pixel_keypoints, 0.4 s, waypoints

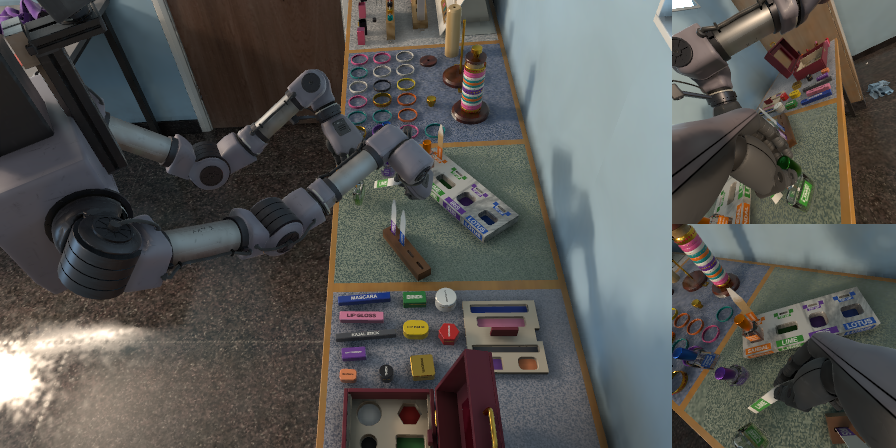R 161 -112 1343, -47 5 88, 87 20 45, 0, tips 15 42 124, 21 53 125, 5 53 125, -12 42 56, -28 39 52. L 25 -132 1356, 18 72 67, -50 -52 69, 13, tips 15 -32 124, 22 -60 125, 5 -61 125, -11 -55 122, -30 -56 110. Base. Camera 1083, -11 -63 -77

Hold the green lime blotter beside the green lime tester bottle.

R591422500558431500567434502t502514495i499491496m500494498r500499500l500500500 L500362500507418497511423503t503477492i499512495m500511495r500500500l500500500 B500500500
